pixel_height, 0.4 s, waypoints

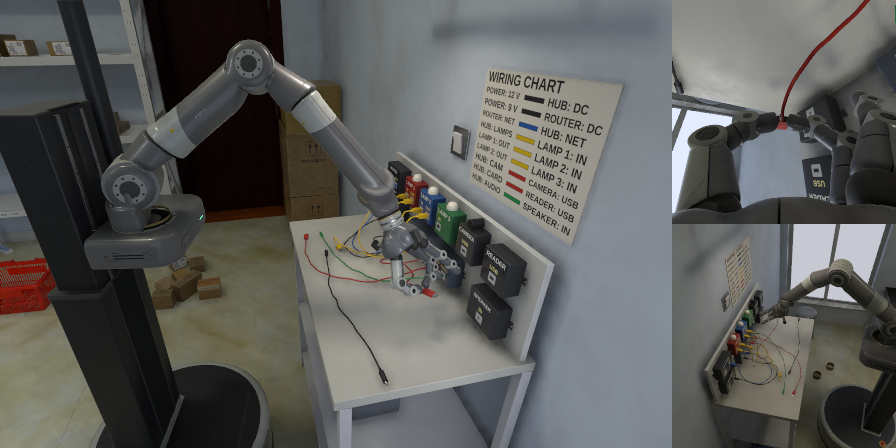R 215 559 750, 43 83 -35, 73 -10 67, 9, tips 0 -19 159, 30 95 176, 0 13 161, -30 102 174. Camera 671, 0 45 89, 100 1 0

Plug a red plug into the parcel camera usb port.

R424273141498451498491t500516489i500500500m500476484r500500500
